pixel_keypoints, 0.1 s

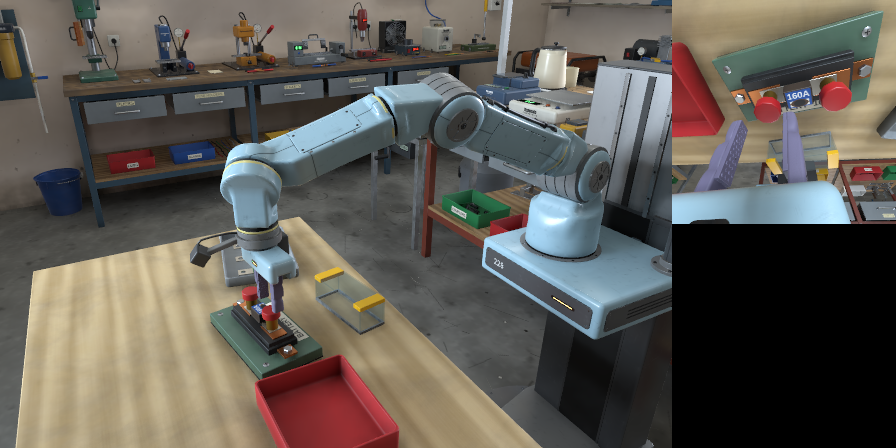R -115 109 844, 3 91 41, -55 -32 77, 40. Base. Camera 1399, -2 -91 -42

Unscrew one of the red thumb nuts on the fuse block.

R422510509437623509421599508 B500500500
